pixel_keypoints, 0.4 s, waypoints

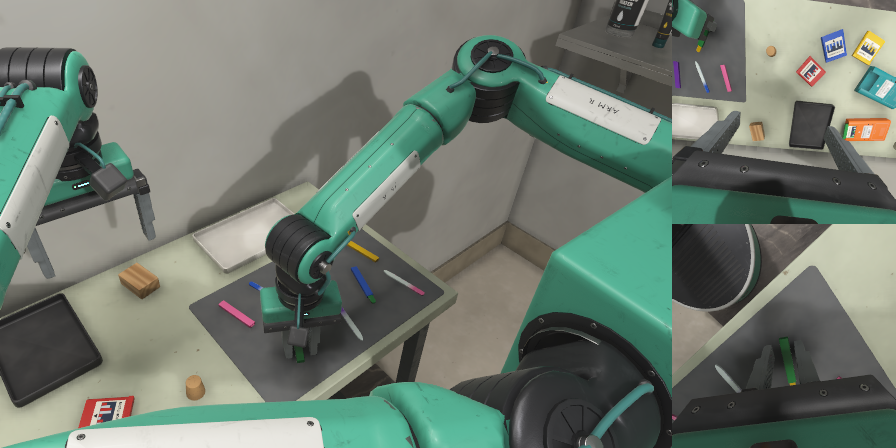R -55 191 797, -4 77 64, -98 9 -18, 27. L -289 27 625, -5 77 64, -80 35 -48, 110. Camera 684, 5 -77 -64

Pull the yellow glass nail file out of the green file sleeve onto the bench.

R463615514 L236409500207563500316504500
